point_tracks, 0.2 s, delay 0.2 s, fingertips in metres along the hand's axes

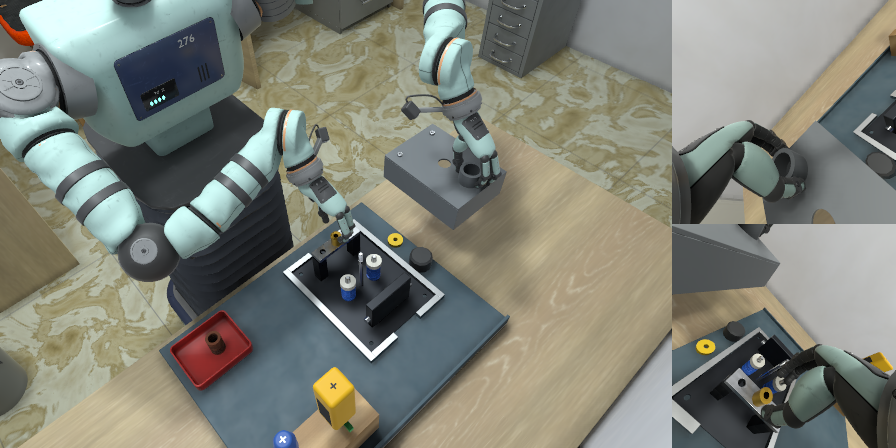R -2 5 924, 5 61 79, 66 57 -49, 39, tips 13 14 104, 18 65 105, 3 65 105. L 235 -87 878, 4 59 80, -66 -58 47, 32, tips 12 -17 104, 17 -61 105, 3 -62 105. Base. Camera 877, -5 -61 -79
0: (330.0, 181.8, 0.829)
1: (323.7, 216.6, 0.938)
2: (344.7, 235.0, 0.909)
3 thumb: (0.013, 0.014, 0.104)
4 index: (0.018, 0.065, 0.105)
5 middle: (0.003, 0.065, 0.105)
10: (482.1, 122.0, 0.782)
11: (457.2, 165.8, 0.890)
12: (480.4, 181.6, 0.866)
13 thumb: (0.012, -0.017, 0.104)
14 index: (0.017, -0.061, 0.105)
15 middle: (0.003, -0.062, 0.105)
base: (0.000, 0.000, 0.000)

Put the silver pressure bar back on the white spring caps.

0: (330.0, 186.4, 0.839)
1: (323.7, 220.4, 0.948)
2: (344.4, 238.7, 0.919)
10: (482.2, 121.8, 0.781)
11: (460.3, 167.7, 0.886)
12: (477.0, 179.1, 0.869)
13 thumb: (0.016, -0.047, 0.093)
14 index: (0.017, -0.041, 0.099)
15 middle: (0.003, -0.052, 0.102)
